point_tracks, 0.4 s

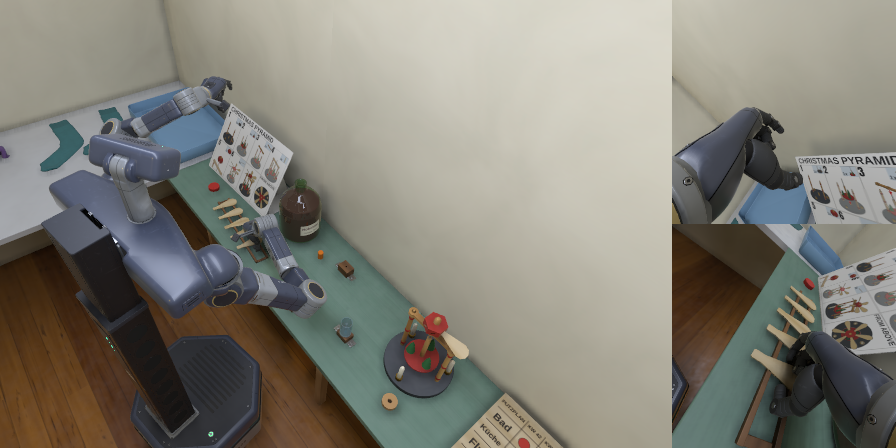R -320 74 1683, -7 67 74, -52 -65 55, 25, tips 16 19 107, 17 75 108, 7 44 74, -10 40 66, -21 39 60. L -391 -449 1579, 11 16 98, -26 96 -13, 48, tips 15 -4 125, 15 -90 126, 6 -44 74, -10 -40 66, -21 -39 59. Base. Camera 1304, 6 -68 -73
0: (248.8, 221.2, 1.595)
1: (253.6, 246.5, 1.671)
2: (248.7, 238.5, 1.696)
3: (0.016, 0.019, 0.107)
4: (0.017, 0.075, 0.108)
5: (0.007, 0.044, 0.074)
6: (-0.010, 0.040, 0.066)
7: (-0.021, 0.039, 0.060)
10: (212.9, 81.5, 1.461)
11: (222.8, 106.3, 1.575)
12: (228.3, 88.7, 1.583)
13: (0.015, -0.004, 0.125)
14: (0.015, -0.090, 0.126)
15: (0.006, -0.044, 0.074)
16: (-0.010, -0.040, 0.066)
17: (-0.021, -0.039, 0.059)
base: (0.000, 0.000, 0.000)

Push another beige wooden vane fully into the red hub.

0: (248.8, 221.1, 1.595)
1: (253.2, 245.8, 1.673)
2: (249.1, 239.1, 1.694)
3: (0.017, 0.023, 0.107)
4: (0.017, 0.067, 0.108)
7: (-0.021, 0.039, 0.059)
15: (0.006, -0.044, 0.073)
